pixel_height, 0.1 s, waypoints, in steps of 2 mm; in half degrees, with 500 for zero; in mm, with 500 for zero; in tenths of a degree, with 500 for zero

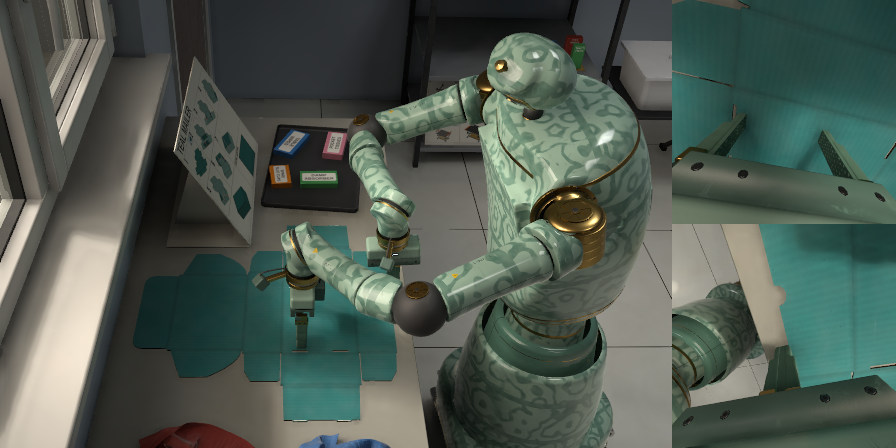R 168 1209 1283, 8 100 0, -100 8 -3, 0. L -29 1206 1157, -1 100 0, -5 0 100, 100. Base. Camera 1941, 2 63 78, 100 -4 0

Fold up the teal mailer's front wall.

R390281370500500501500 L300326361501500499499 B500500500
